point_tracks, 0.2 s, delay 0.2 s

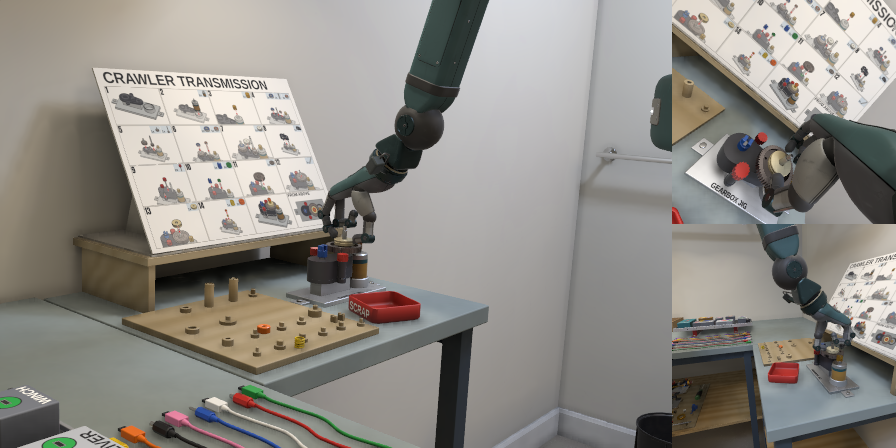R 15 31 1313, -10 98 16, -72 -19 67, 23, tips 17 20 107, 16 72 108, 6 43 70. Base. Camera 336, 5 -98 -17
0: (351.5, 169.9, 1.294)
1: (353.2, 244.3, 1.299)
2: (334.6, 239.1, 1.328)
3: (0.017, 0.020, 0.107)
4: (0.016, 0.072, 0.108)
5: (0.006, 0.043, 0.070)
base: (0.000, 0.000, 0.000)

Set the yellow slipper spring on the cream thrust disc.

0: (350.2, 154.4, 1.269)
1: (352.7, 230.2, 1.275)
2: (333.1, 225.2, 1.303)
3: (0.017, 0.020, 0.106)
4: (0.016, 0.073, 0.108)
5: (0.006, 0.044, 0.073)
